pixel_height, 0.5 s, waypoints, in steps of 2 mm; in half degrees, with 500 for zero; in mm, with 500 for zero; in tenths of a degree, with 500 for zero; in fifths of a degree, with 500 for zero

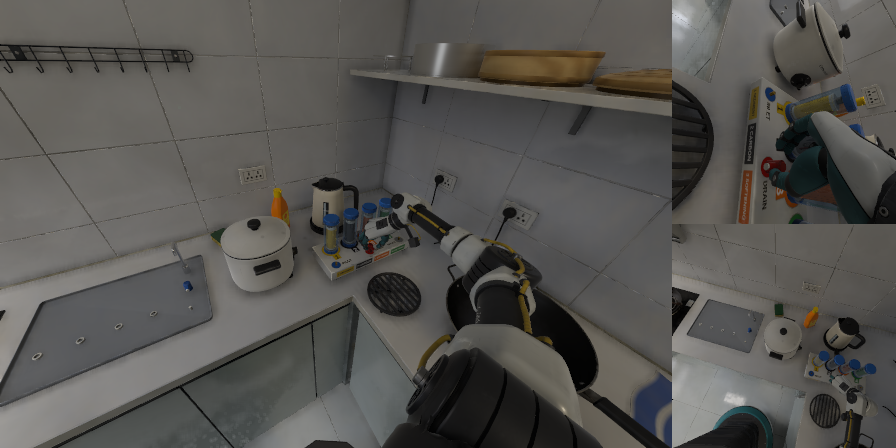R 146 562 656, -1 94 33, -100 0 -2, 28, tips 15 25 124, 24 68 126, 7 69 125, -10 40 66, -21 39 60. Base. Head -45 34. Camera 1465, 1 58 81, 100 -2 0

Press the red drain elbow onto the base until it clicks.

R365241454t500500500i500500500r500499500l500500500 B500500500 E500500
